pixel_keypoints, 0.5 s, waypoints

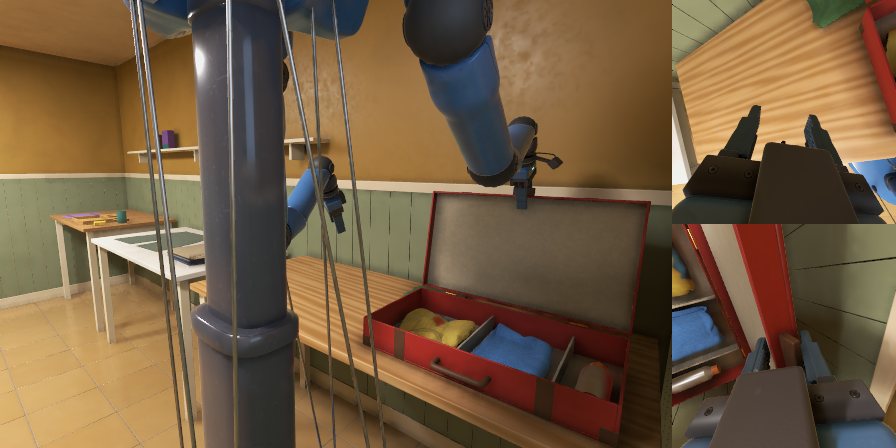R 577 -69 1081, 26 86 43, 61 -50 62, 42. L 6 -1 1206, 23 75 62, 31 55 -78, 60. Base. Camera 1308, 0 -99 -16

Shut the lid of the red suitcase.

R683409488682470492687458487 L492456499504508499497489499 B500500500
